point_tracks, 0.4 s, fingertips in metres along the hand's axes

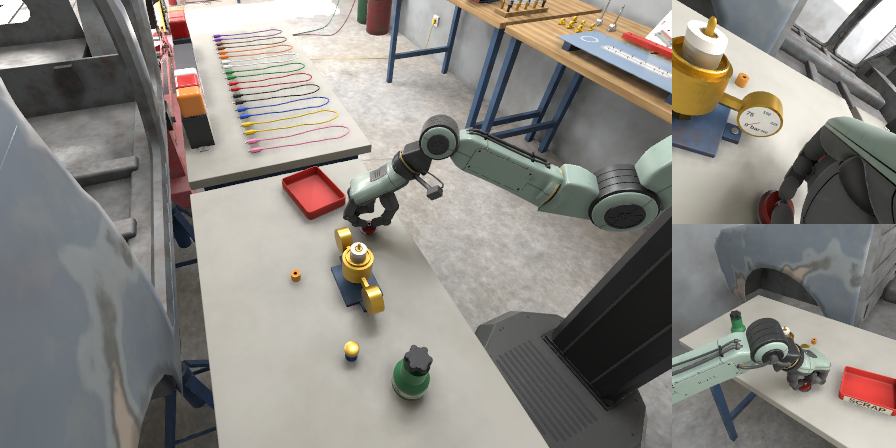R 74 3 855, 0 69 73, -100 -3 2, 1, tips 22 40 129, 25 66 131, 8 54 75, -14 52 67. Camera 642, 0 -69 -73
0: (370.1, 185.0, 0.768)
1: (370.9, 224.2, 0.855)
2: (362.0, 224.0, 0.855)
3 thumb: (0.022, 0.040, 0.129)
4 index: (0.025, 0.066, 0.131)
5 middle: (0.008, 0.054, 0.075)
6 ring: (-0.014, 0.052, 0.067)

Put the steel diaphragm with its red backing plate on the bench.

0: (370.0, 187.0, 0.771)
1: (370.6, 225.5, 0.858)
2: (362.0, 225.3, 0.859)
3 thumb: (0.023, 0.045, 0.127)
4 index: (0.025, 0.062, 0.129)
5 middle: (0.008, 0.053, 0.076)
